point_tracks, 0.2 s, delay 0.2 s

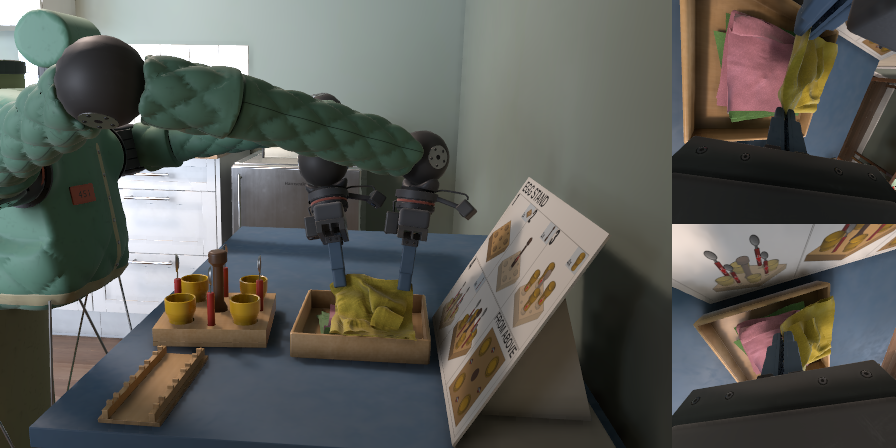R 113 97 1054, -14 99 1, -8 -1 -100, 3. L 6 94 1066, 14 97 -21, -8 -20 -98, 2. Base. Camera 419, 2 -98 -22
0: (413.7, 209.7, 1.054)
1: (403.3, 281.4, 1.066)
2: (403.7, 282.6, 1.043)
10: (329.1, 209.8, 1.092)
11: (338.4, 278.5, 1.055)
12: (339.3, 280.1, 1.077)
base: (0.000, 0.000, 0.000)

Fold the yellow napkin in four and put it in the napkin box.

0: (411.2, 218.0, 1.087)
1: (401.2, 288.1, 1.094)
2: (401.6, 288.7, 1.068)
10: (329.4, 217.4, 1.120)
11: (338.6, 284.5, 1.083)
12: (339.4, 286.0, 1.103)
